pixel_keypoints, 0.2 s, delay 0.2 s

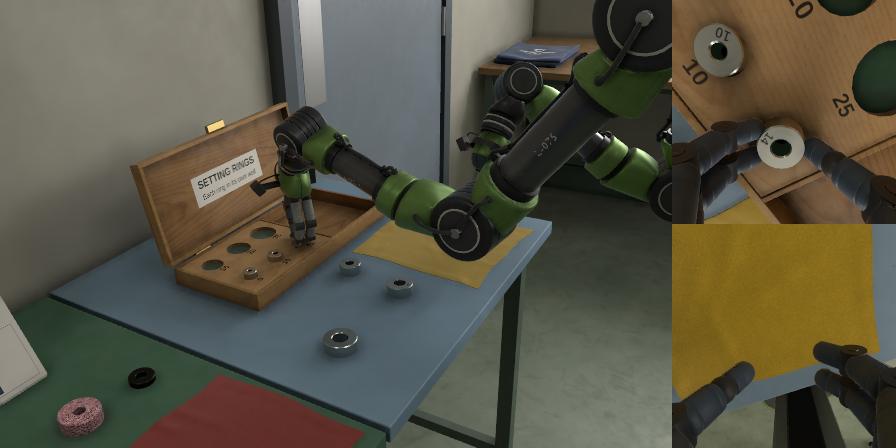R 297 -32 1294, 6 90 43, 75 -32 58, 44, tips 0 -31 145, 12 30 147, -12 31 147. L -73 19 1308, 5 90 43, -37 -38 85, 29, tips 0 23 145, 12 -23 147, -12 -23 146. Base. Camera 625, -6 -90 -43

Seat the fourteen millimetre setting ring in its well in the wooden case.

R654386500642481501660468499t500501500i500500500m500500500 L457428500457504505467523495t500509500i500491500m500491500 B500500500
